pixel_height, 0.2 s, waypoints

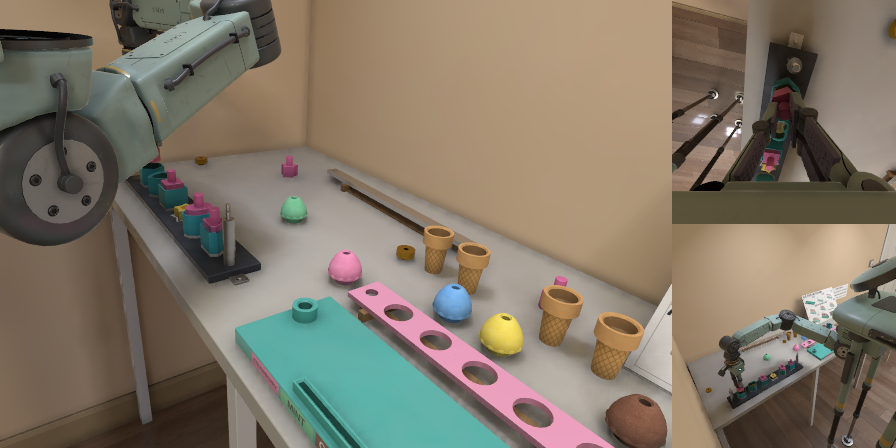R -376 253 959, 0 100 -1, 68 1 74, 13. Base. Camera 370, 2 41 91, 100 -6 0

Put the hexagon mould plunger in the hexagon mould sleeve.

R148143103500502500487 B500500500
